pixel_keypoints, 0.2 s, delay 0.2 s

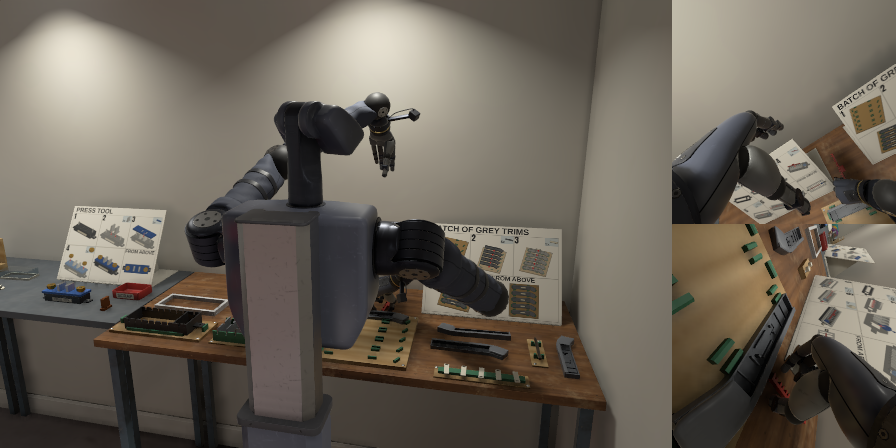R 149 275 1673, 14 74 66, -96 -5 26, 21, tips 15 21 124, 15 71 124, 6 44 71, -10 41 62, -22 40 57. L 157 -163 1563, 2 97 25, -25 25 -94, 96, tips 15 12 123, 21 -106 124, 4 -106 125, -13 -107 122, -28 -104 102. Base. Camera 705, -2 -97 -25

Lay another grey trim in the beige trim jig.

R541583500553621497537620500t500503500i500504500m500500502r500499504l500500502 L551359500 B500500500
